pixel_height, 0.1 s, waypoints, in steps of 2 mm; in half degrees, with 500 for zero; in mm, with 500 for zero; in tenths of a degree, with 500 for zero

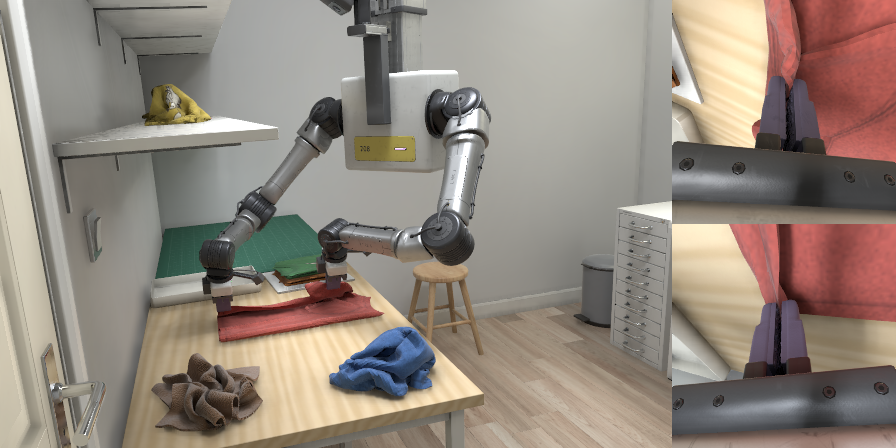R -341 527 1427, -9 93 35, 20 36 -91, 2. L -40 507 1503, -10 91 40, 20 42 -89, 4. Base. Camera 576, -1 22 98, 100 6 0

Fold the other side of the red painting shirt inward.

R223308022506500501498 L334287030507500503497 B500500500
